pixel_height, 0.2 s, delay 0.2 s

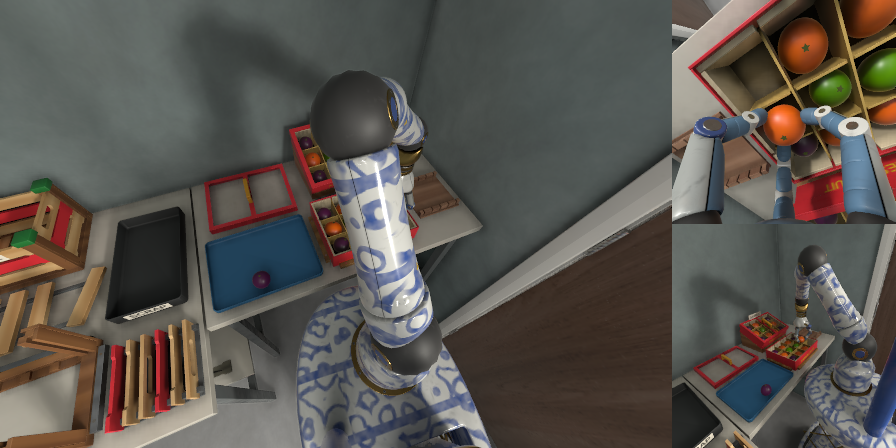R 162 612 481, 0 100 -1, -78 0 62, 43, tips 0 -29 146, 26 14 145, -26 15 146. Base. Head -16 56. Camera 672, 0 83 56, 100 0 0

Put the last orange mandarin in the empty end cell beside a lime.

R389204060500500500502t500499500i501501500m499501500 B500500500
